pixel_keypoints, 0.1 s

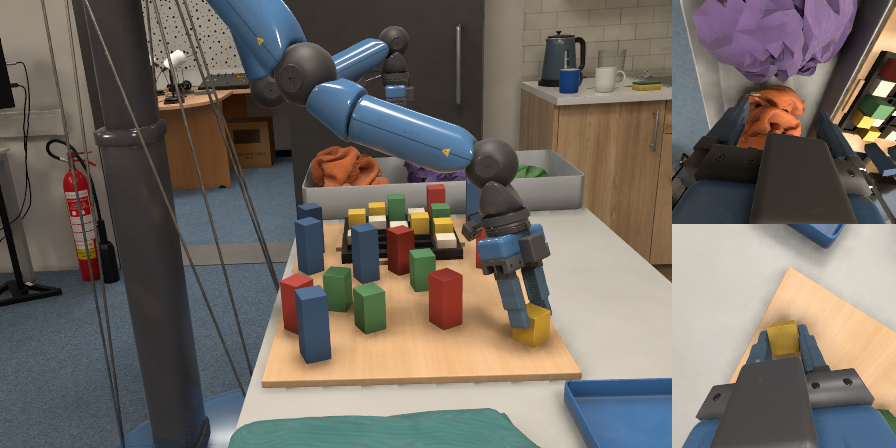R 281 130 906, 26 96 4, -79 24 -56, 40. L 153 -231 1595, 6 95 32, -4 32 -95, 94. Base. Camera 480, -6 -95 -32

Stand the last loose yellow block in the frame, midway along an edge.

R671512500697628489687636511 L557292500 B500500500
